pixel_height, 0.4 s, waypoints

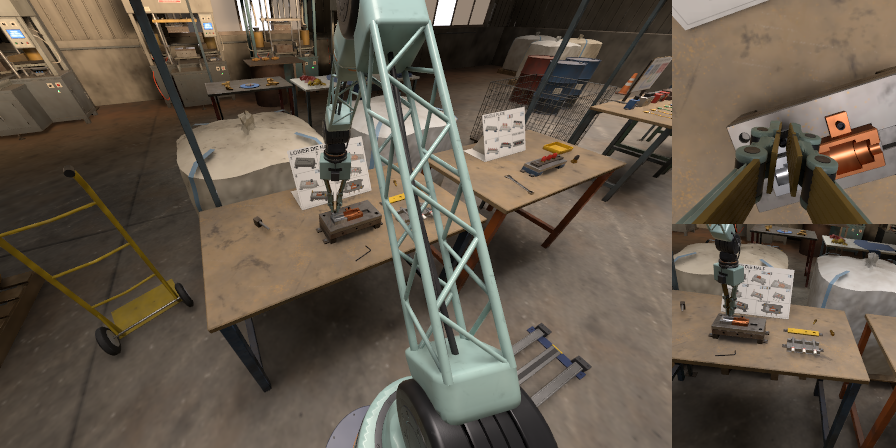R -5 657 852, -1 100 1, 100 1 -1, 8. Base. Camera 775, 0 67 75, 100 0 0

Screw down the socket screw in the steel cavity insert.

R334206118499476499515
